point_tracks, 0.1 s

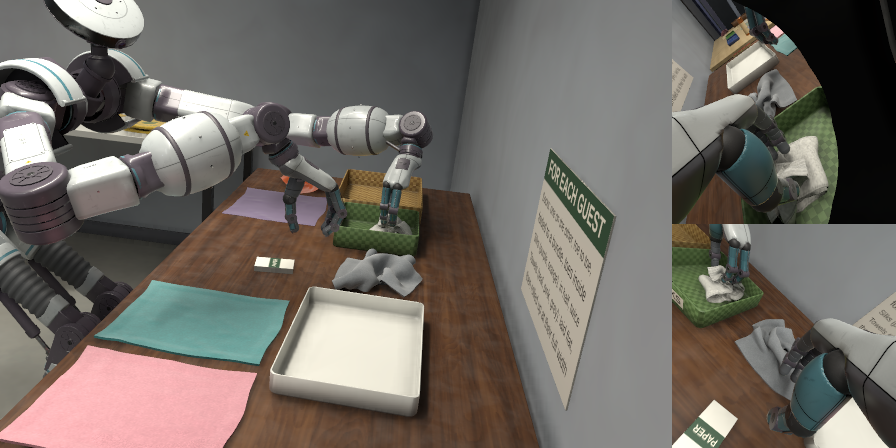R -56 3 1398, -9 94 33, 98 3 20, 49, tips 21 23 153, 30 93 154, 6 93 154. L 145 -22 1709, -13 93 33, 24 -29 92, 41, tips 22 -27 153, 30 -88 154, 6 -88 154. Base. Camera 1402, 9 -94 -33
0: (313.9, 171.9, 1.359)
1: (294.1, 223.8, 1.391)
2: (325.0, 224.6, 1.405)
3: (0.021, 0.023, 0.153)
4: (0.030, 0.093, 0.154)
5: (0.006, 0.093, 0.154)
10: (395.4, 172.3, 1.669)
11: (390.2, 211.7, 1.737)
12: (386.6, 218.0, 1.681)
13: (0.022, -0.027, 0.153)
14: (0.030, -0.088, 0.154)
15: (0.006, -0.088, 0.154)
base: (0.000, 0.000, 0.000)

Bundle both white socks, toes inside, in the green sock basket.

0: (313.9, 171.9, 1.359)
1: (294.0, 223.7, 1.391)
2: (324.9, 224.5, 1.405)
3: (0.022, 0.023, 0.153)
5: (0.006, 0.093, 0.155)
10: (395.5, 172.4, 1.669)
11: (390.3, 211.5, 1.739)
12: (386.4, 218.3, 1.679)
13: (0.022, -0.025, 0.153)
14: (0.030, -0.090, 0.154)
15: (0.006, -0.091, 0.154)
